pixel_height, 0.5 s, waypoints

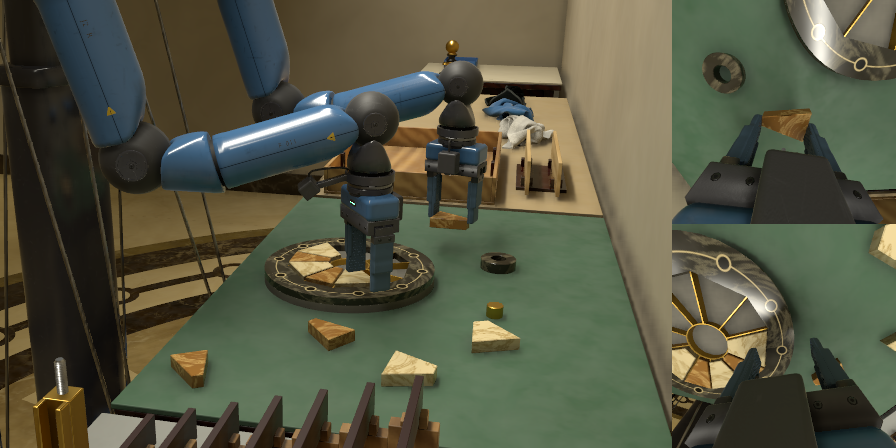R 50 430 1095, 0 100 0, 39 0 -92, 72. L 209 419 1355, 0 100 0, -88 0 48, 61. Base. Camera 487, 0 31 95, 100 -1 0

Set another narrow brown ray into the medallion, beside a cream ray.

R402322055500432500500 L379220070500567500488 B500500500
